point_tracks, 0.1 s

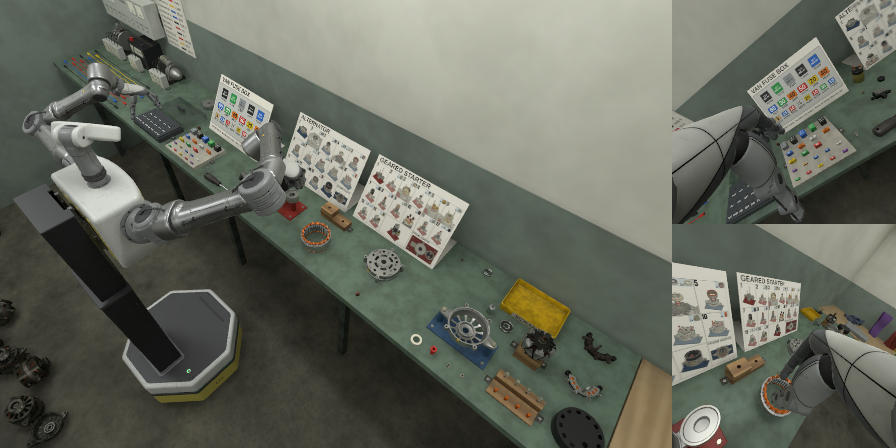R -155 -150 1453, 7 55 83, 96 20 -21, 9, tips 16 32 135, 17 69 135, 7 47 80, -11 43 71. L -841 -498 1670, -1 65 76, -67 56 -49, 104, tips 9 10 133, 25 -112 135, 6 -113 135, -11 -113 131. Base. Camera 1254, 2 -65 -76
0: (289.6, 162.9, 1.353)
1: (291.2, 183.5, 1.456)
2: (298.4, 184.9, 1.450)
3: (0.016, 0.032, 0.135)
4: (0.017, 0.069, 0.135)
5: (0.007, 0.047, 0.080)
6: (-0.011, 0.043, 0.071)
10: (134.8, 85.6, 1.580)
11: (132.3, 116.6, 1.640)
12: (157.8, 105.1, 1.701)
13: (0.009, 0.010, 0.133)
14: (0.025, -0.112, 0.135)
15: (0.006, -0.113, 0.135)
16: (-0.011, -0.113, 0.131)
base: (0.000, 0.000, 0.000)

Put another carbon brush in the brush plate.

0: (296.6, 173.2, 1.339)
1: (298.2, 193.7, 1.441)
2: (305.2, 195.7, 1.433)
4: (0.017, 0.070, 0.135)
5: (0.007, 0.047, 0.079)
